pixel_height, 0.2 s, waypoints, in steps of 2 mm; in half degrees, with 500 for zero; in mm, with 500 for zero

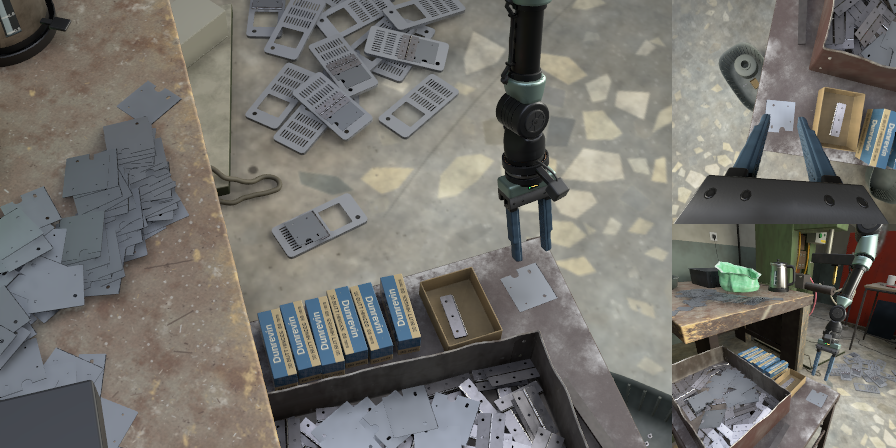R 284 1461 997, 14 93 -33, -92 0 -39, 40. Camera 2056, -1 81 58, 100 2 0

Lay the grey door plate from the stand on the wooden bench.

R529253287
